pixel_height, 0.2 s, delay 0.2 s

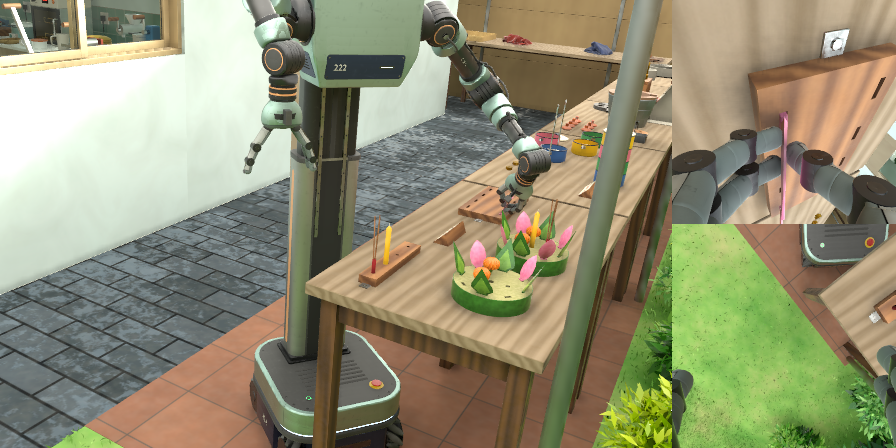R -96 440 1437, 0 100 0, 92 0 39, 126, tips 0 -75 146, 12 74 147, -12 74 147. L 590 705 2016, -8 79 60, -75 -44 48, 0, tips 0 9 145, 12 -8 146, -12 -7 147. Base. Camera 763, 2 37 93, 100 -6 0

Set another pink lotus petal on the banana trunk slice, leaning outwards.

R279164323 L507200074t500494497i500503499m500504498 B500500500
